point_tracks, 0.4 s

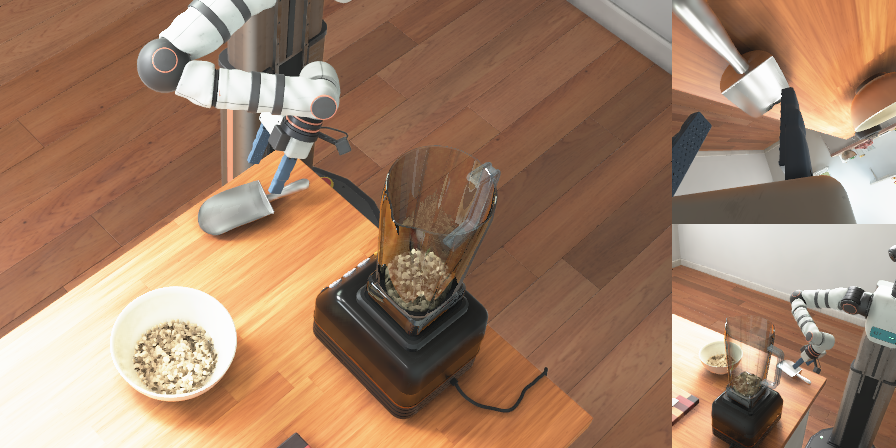R -108 -69 1955, -39 80 46, 44 59 -67, 86. Camera 1661, 8 -57 -82
0: (299.2, 127.7, 1.901)
1: (262.5, 167.7, 1.991)
2: (286.4, 201.4, 1.920)

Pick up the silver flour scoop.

0: (306.2, 123.2, 1.934)
1: (283.6, 173.5, 2.010)
2: (295.0, 187.9, 1.976)
